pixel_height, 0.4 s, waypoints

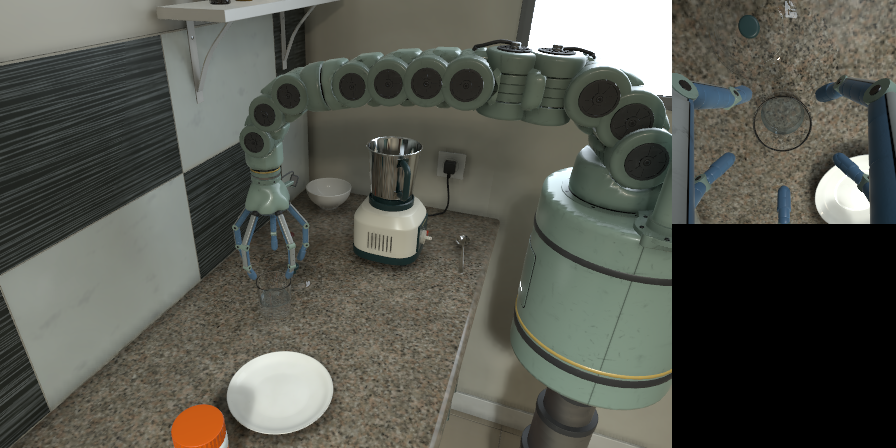R -141 593 906, 0 100 0, 5 0 -100, 112, tips 0 -62 191, 59 -19 192, 36 50 191, -36 50 191, -59 -19 192. Camera 738, 0 48 88, 100 0 0

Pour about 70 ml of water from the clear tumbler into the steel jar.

R271262140500500501500t500500500i500500500m500500499r500500499l500500500
